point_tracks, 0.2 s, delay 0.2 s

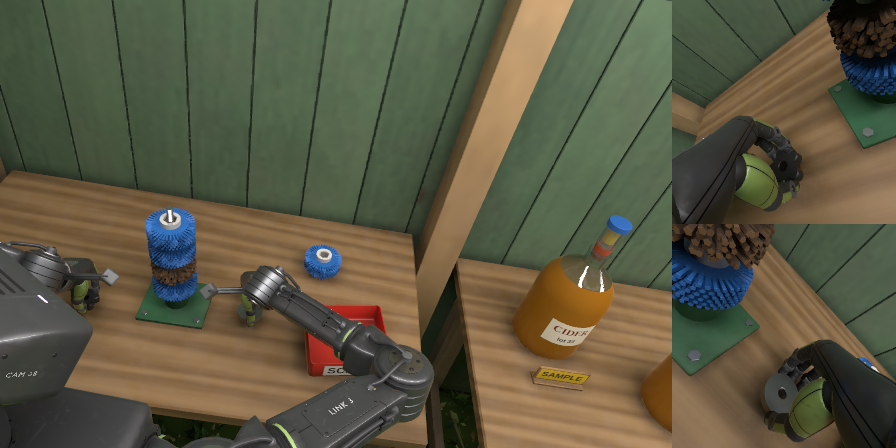R -190 188 1109, -16 74 66, -18 -68 71, 46, tips 15 16 124, 21 77 126, 4 77 126, -12 69 122, -28 71 109. L -510 155 1031, -16 74 65, 10 67 -73, 24, tips 14 -27 124, 27 -66 126, 4 -66 125, -10 -43 56, -22 -42 51. Base. Camera 1674, 15 -74 -66
0: (251.1, 271.9, 1.030)
1: (249.2, 321.0, 1.086)
2: (247.4, 297.0, 1.133)
3: (0.015, 0.016, 0.124)
4: (0.021, 0.077, 0.126)
5: (0.004, 0.077, 0.126)
6: (-0.012, 0.069, 0.122)
7: (-0.028, 0.071, 0.109)
10: (74.3, 258.1, 0.953)
11: (82.1, 307.7, 1.015)
12: (87.8, 290.6, 1.047)
13: (0.014, -0.027, 0.124)
14: (0.027, -0.066, 0.126)
15: (0.004, -0.066, 0.125)
16: (-0.010, -0.043, 0.056)
17: (-0.022, -0.042, 0.051)
base: (0.000, 0.000, 0.000)

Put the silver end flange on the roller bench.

0: (250.8, 274.0, 1.035)
1: (248.8, 320.0, 1.096)
2: (247.5, 301.4, 1.132)
3: (0.017, 0.037, 0.120)
4: (0.020, 0.064, 0.124)
5: (0.005, 0.068, 0.123)
7: (-0.027, 0.071, 0.109)
10: (74.3, 258.0, 0.952)
11: (83.0, 304.7, 1.020)
12: (86.9, 293.3, 1.042)
13: (0.014, -0.049, 0.117)
14: (0.022, -0.054, 0.122)
15: (0.005, -0.050, 0.118)
16: (-0.011, -0.043, 0.055)
17: (-0.021, -0.041, 0.051)
